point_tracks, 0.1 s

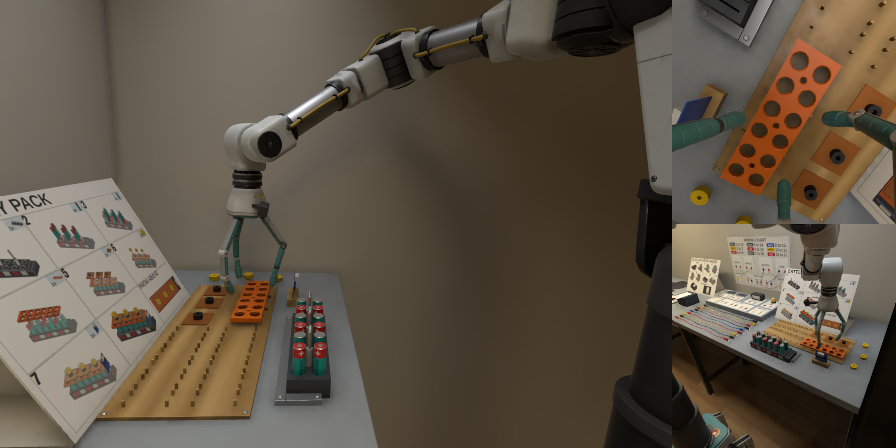R -191 123 792, -5 98 20, -100 -3 -9, 90, tips 0 -51 200, 44 26 200, -44 26 200. Base. Camera 351, 5 -98 -21
0: (246.6, 225.6, 0.768)
1: (272.4, 280.2, 0.797)
2: (220.8, 279.4, 0.788)
3: (0.000, -0.051, 0.200)
4: (0.044, 0.026, 0.200)
5: (-0.044, 0.026, 0.200)
base: (0.000, 0.000, 0.000)

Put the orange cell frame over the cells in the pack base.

0: (246.9, 230.2, 0.769)
1: (272.5, 284.5, 0.799)
2: (220.9, 283.4, 0.790)
3: (0.000, -0.052, 0.200)
4: (0.045, 0.026, 0.200)
5: (-0.045, 0.026, 0.200)
